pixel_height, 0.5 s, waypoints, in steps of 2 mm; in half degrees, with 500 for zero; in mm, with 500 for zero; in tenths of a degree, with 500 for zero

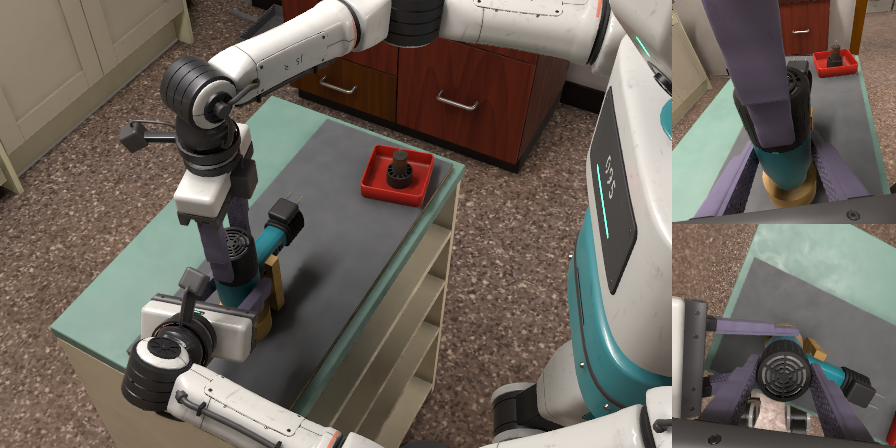R -157 763 627, 0 100 0, 24 0 97, 60. L -156 836 629, 20 52 83, 97 0 -24, 59. Base. Camera 1721, -2 75 66, 100 3 0

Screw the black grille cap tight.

R231251478499624501493 L239284442500500499490 B500500500
